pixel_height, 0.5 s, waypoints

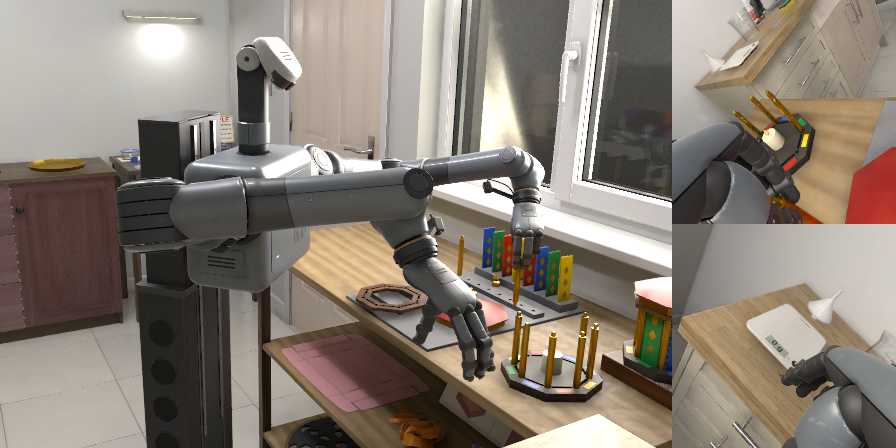R 174 439 908, 0 100 0, 66 0 -75, 96, tips 17 -13 122, 29 106 123, 6 107 125, -18 107 121. L 431 502 1505, -1 100 -2, 8 2 100, 3, tips 17 -35 123, 24 -56 125, 6 -54 124, -13 -42 56. Base. Camera 665, 1 27 96, 100 -2 0

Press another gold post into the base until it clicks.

R450349226500500500500 L549286156498500500497t501486495i499508497m500508496r500500500 B500500500
